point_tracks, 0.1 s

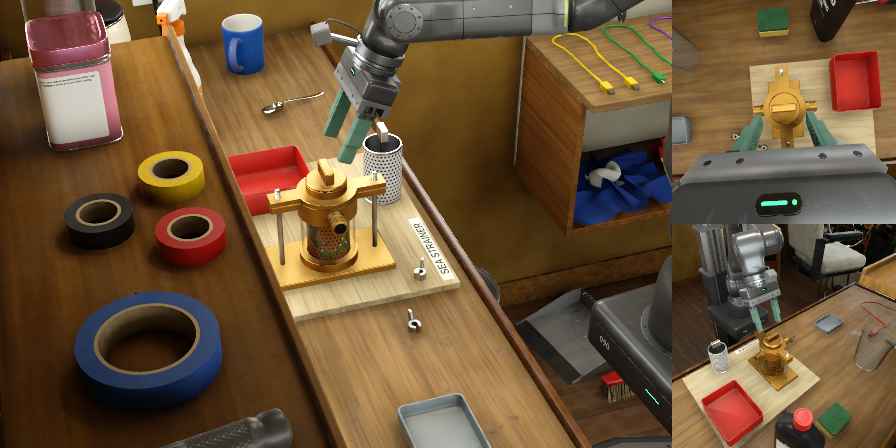R 5 -116 1570, -37 81 46, -28 -57 78, 62. Base. Camera 1959, -3 -80 -59
0: (371.7, 65.7, 1.515)
1: (347.1, 155.7, 1.538)
2: (330.7, 125.8, 1.602)
base: (0.000, 0.000, 0.000)

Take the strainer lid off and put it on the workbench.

0: (369.9, 70.3, 1.518)
1: (345.4, 160.0, 1.541)
2: (329.2, 130.0, 1.605)
